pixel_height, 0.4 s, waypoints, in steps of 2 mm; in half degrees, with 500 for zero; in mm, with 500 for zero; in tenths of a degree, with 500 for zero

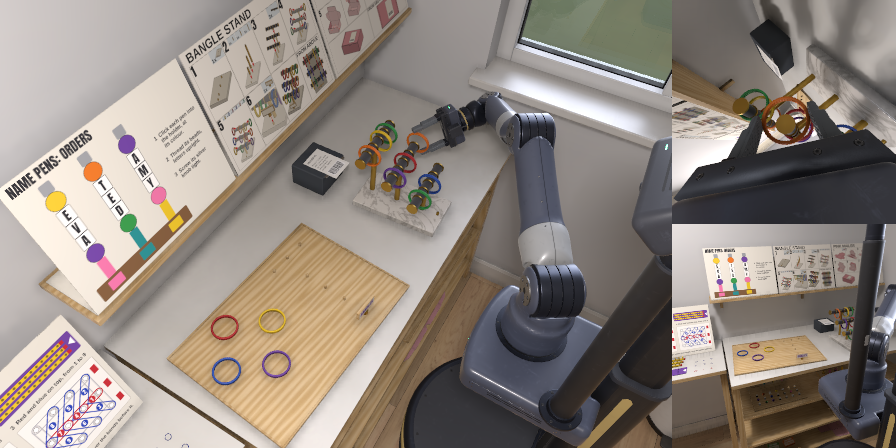R 244 1130 1245, -90 30 -30, 37 91 -20, 66. Base. Camera 2078, 0 77 64, 100 0 0

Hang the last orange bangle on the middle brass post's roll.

R417142474500500500491 B500500500
